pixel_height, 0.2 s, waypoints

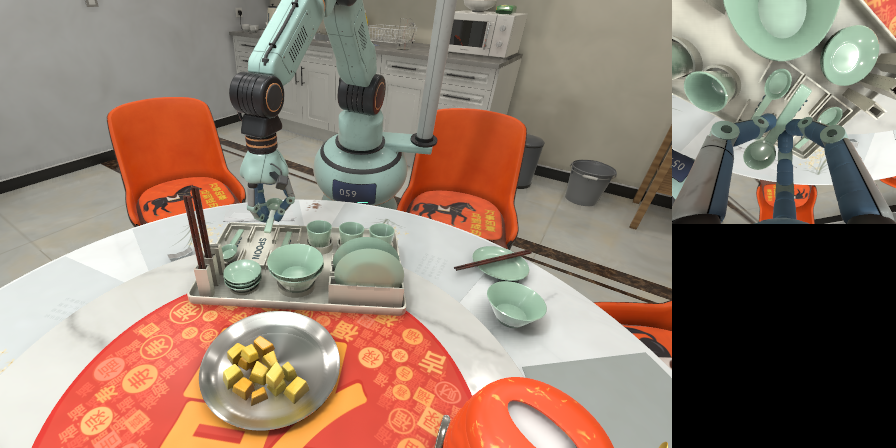R -137 420 692, 0 100 0, -100 0 -1, 10, tips 0 -19 147, 7 7 144, -8 7 144. Base. Camera 569, 1 54 84, 100 -2 0

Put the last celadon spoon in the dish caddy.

R254226115500506501490t500510496i496493496m503494497 B500500500
